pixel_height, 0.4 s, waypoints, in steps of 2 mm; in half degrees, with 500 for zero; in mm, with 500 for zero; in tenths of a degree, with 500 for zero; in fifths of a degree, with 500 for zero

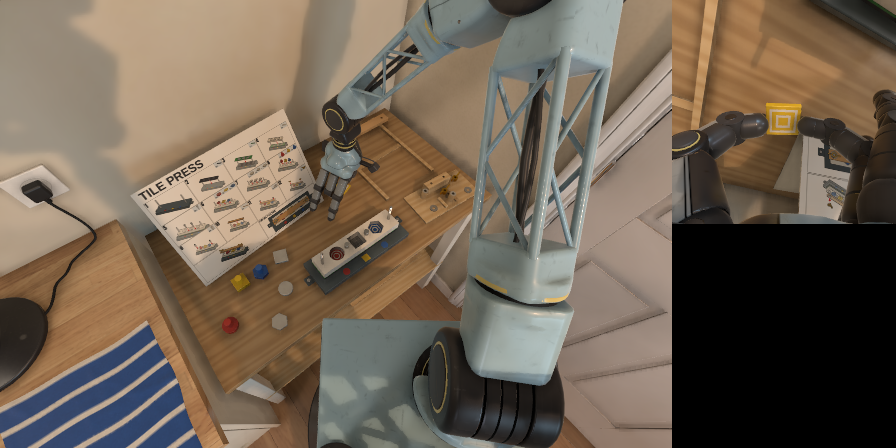R 18 784 606, -1 100 -1, -54 -2 -84, 30, tips 0 -29 158, 30 105 172, 0 25 160, -30 106 171. Base. Head 1 59. Camera 1646, 0 85 52, 100 0 0

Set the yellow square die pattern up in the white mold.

R346199440499584499485t500505498i500491504m500493497r500493504 B500500500
